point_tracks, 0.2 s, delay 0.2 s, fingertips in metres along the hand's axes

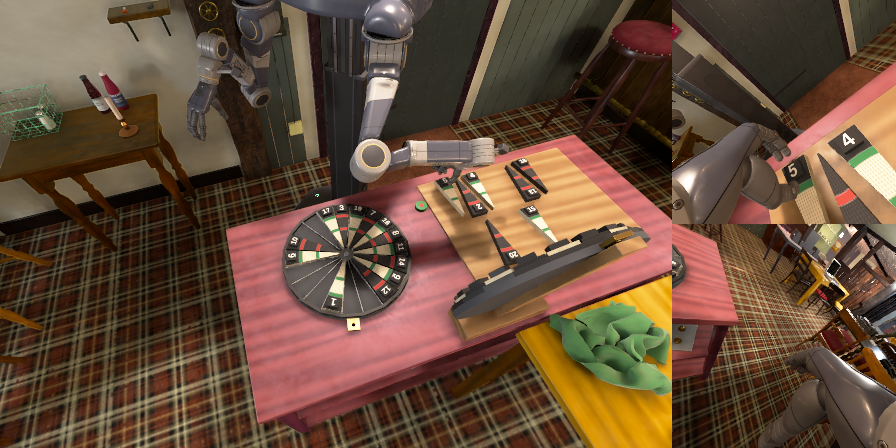R -403 -321 1100, 3 58 82, -50 72 -49, 96, tips 15 -12 123, 21 106 124, 4 106 125, -13 107 122, -28 104 102. L 369 -160 1115, 2 58 82, 28 78 -56, 36, tips 15 -21 125, 23 -72 126, 6 -72 125, -10 -40 66, -22 -39 59. Base. Camera 887, -3 -58 -82
0: (199.7, 93.1, 1.002)
1: (224.4, 115.8, 1.129)
2: (200.6, 136.1, 1.072)
3 thumb: (0.015, -0.012, 0.123)
4 index: (0.021, 0.106, 0.124)
5 middle: (0.004, 0.106, 0.125)
6 ring: (-0.013, 0.107, 0.122)
7 little: (-0.028, 0.104, 0.102)
10: (455.3, 147.7, 1.017)
11: (449.6, 181.1, 1.099)
12: (441.7, 169.4, 1.131)
13 thumb: (0.015, -0.021, 0.125)
14 index: (0.023, -0.072, 0.126)
15 middle: (0.006, -0.072, 0.125)
16 ring: (-0.010, -0.040, 0.066)
17 little: (-0.022, -0.039, 0.059)
base: (0.000, 0.000, 0.000)

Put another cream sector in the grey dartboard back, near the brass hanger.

0: (199.7, 93.1, 1.002)
1: (224.4, 115.8, 1.129)
2: (200.6, 136.0, 1.072)
10: (453.8, 151.4, 1.031)
11: (448.4, 184.1, 1.113)
12: (440.6, 172.4, 1.144)
17 little: (-0.021, -0.039, 0.059)
